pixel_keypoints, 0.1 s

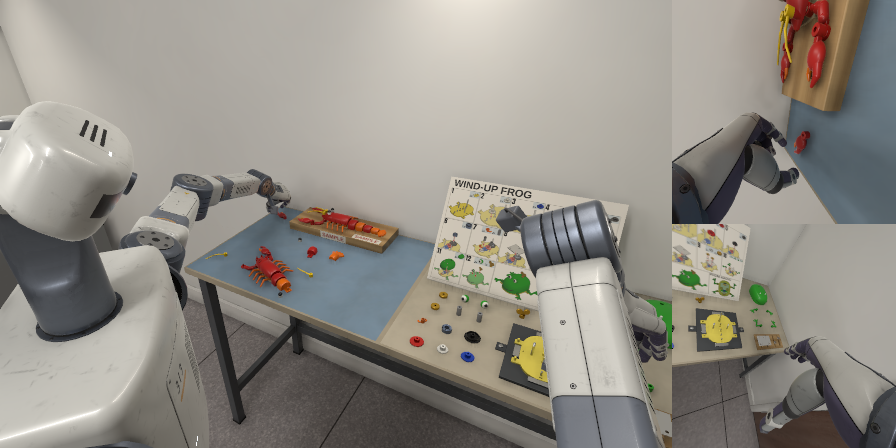R 327 165 504, 4 88 48, 96 -17 24, 96, tips 15 -12 123, 21 106 124, 4 106 125, -13 107 122, -28 104 102. L -226 -62 1462, -33 47 82, -82 29 -50, 23, tips 15 -20 124, 15 -73 125, 6 -44 74, -10 -40 66, -22 -39 59. Base. Camera 685, -3 -88 -48

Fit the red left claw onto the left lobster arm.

R777576499712705500784672500 L451450512438472515451467516t500500500i500500500m500500500r500500500l500500500 B500500500
